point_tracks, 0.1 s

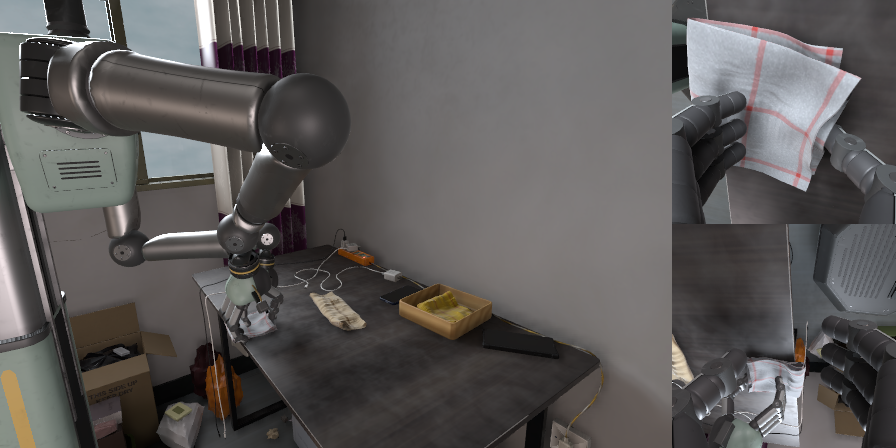R -176 215 809, 2 85 53, -82 32 -47, 59, tips 0 -39 145, 23 37 146, 0 37 147, -23 37 146. L -221 265 1055, -12 98 14, 84 2 55, 59, tips 0 39 145, 23 -37 146, 0 -38 147, -23 -39 146. Base. Camera 1255, -4 -97 -23
0: (246.6, 278.9, 0.745)
1: (271.2, 312.9, 0.827)
2: (237.9, 328.8, 0.790)
3: (0.000, -0.039, 0.145)
4: (0.023, 0.037, 0.146)
5: (0.000, 0.037, 0.147)
6: (-0.023, 0.037, 0.146)
10: (261.8, 275.0, 1.038)
11: (270.8, 313.7, 1.077)
12: (244.7, 316.9, 1.034)
13: (0.000, 0.039, 0.145)
14: (0.023, -0.037, 0.146)
15: (0.000, -0.038, 0.147)
16: (-0.023, -0.039, 0.146)
base: (0.000, 0.000, 0.000)

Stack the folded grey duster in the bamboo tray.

0: (246.6, 278.8, 0.745)
1: (271.3, 312.7, 0.828)
2: (237.8, 328.8, 0.791)
3: (0.000, -0.040, 0.145)
4: (0.023, 0.038, 0.146)
5: (0.000, 0.038, 0.147)
6: (-0.023, 0.038, 0.147)
10: (260.7, 274.8, 1.035)
11: (272.9, 312.4, 1.078)
12: (245.8, 317.4, 1.034)
13: (0.000, 0.041, 0.145)
14: (0.023, -0.039, 0.146)
15: (0.000, -0.040, 0.146)
16: (-0.023, -0.038, 0.146)
